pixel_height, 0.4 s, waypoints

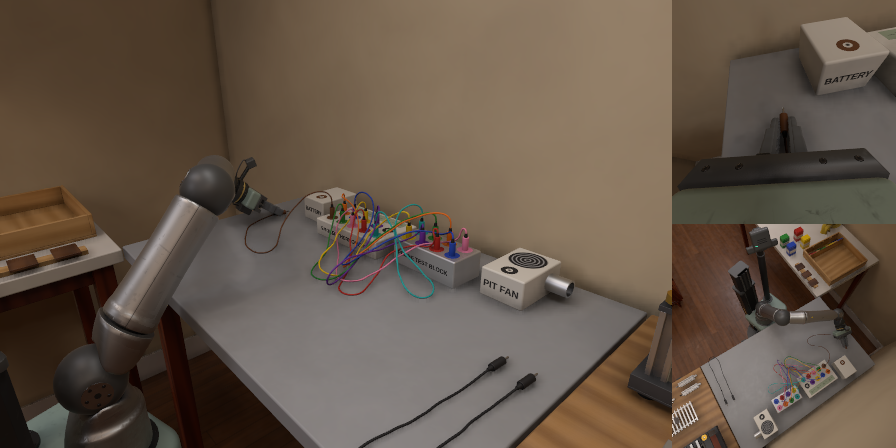R -185 453 1260, 70 58 41, 51 0 -86, 12. Base. Camera 469, -1 37 93, 100 3 0

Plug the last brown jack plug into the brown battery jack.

R275207024502500507488 B500500500
